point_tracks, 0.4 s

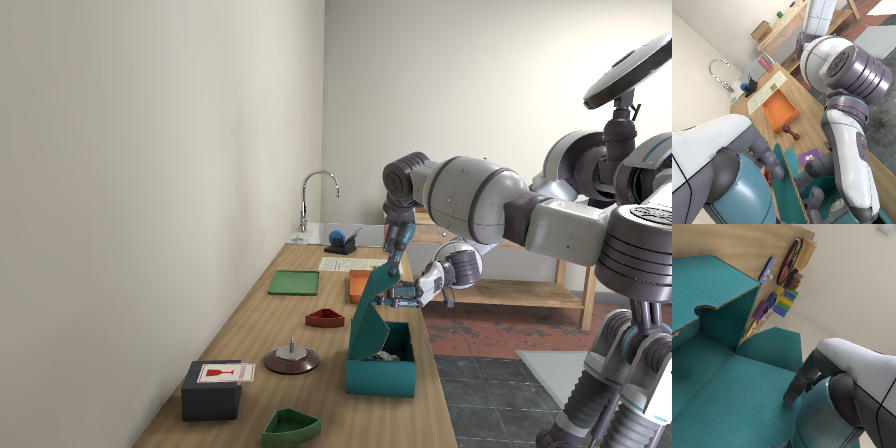R 101 167 1165, -99 4 9, -8 20 -98, 36, tips 22 19 154, 22 97 155, 8 55 93. L 134 94 1145, -21 96 21, -8 20 -98, 37, tips 21 -19 153, 21 -97 154, 9 -55 93. Base. Camera 598, 3 -98 -20
0: (427.0, 290.7, 1.153)
1: (376.8, 288.0, 1.192)
2: (376.8, 296.0, 1.137)
3: (0.022, 0.019, 0.154)
4: (0.022, 0.097, 0.155)
5: (0.008, 0.055, 0.093)
10: (403.2, 214.3, 1.120)
11: (391.6, 266.1, 1.118)
12: (390.8, 259.4, 1.173)
13: (0.021, -0.019, 0.153)
14: (0.021, -0.097, 0.154)
15: (0.009, -0.055, 0.093)
base: (0.000, 0.000, 0.000)

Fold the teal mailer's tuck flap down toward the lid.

0: (441.6, 289.7, 1.172)
1: (391.7, 286.9, 1.212)
2: (392.4, 295.0, 1.155)
3: (0.021, 0.017, 0.154)
4: (0.021, 0.099, 0.155)
5: (0.008, 0.054, 0.093)
10: (407.5, 219.0, 1.121)
11: (393.4, 270.0, 1.119)
12: (392.5, 263.2, 1.175)
13: (0.023, -0.019, 0.153)
14: (0.021, -0.097, 0.155)
